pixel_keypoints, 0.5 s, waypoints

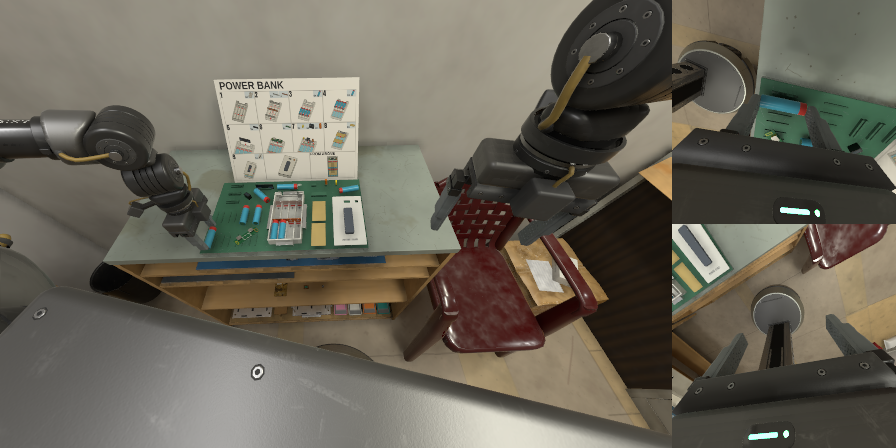R 203 5 313, 0 58 81, 98 17 -12, 110. L -346 27 599, 1 58 82, -4 -81 58, 64. Base. Camera 1429, 0 -58 -81

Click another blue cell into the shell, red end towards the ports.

R709398499 L370454468395485470389519476 B500500500
